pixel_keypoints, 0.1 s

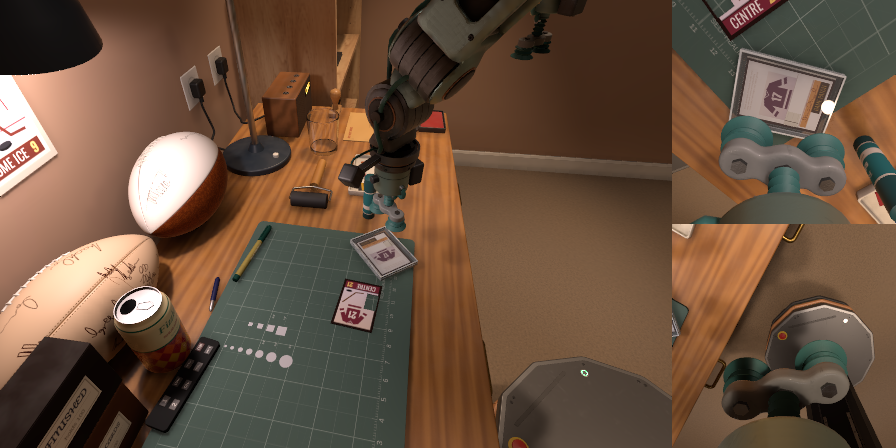R 305 -268 575, 1 74 67, 80 -41 43, 40. L 84 -12 598, 1 74 68, -47 -59 65, 40. Camera 490, -1 -74 -67

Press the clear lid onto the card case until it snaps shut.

R722122501 L558374476541459479561491478
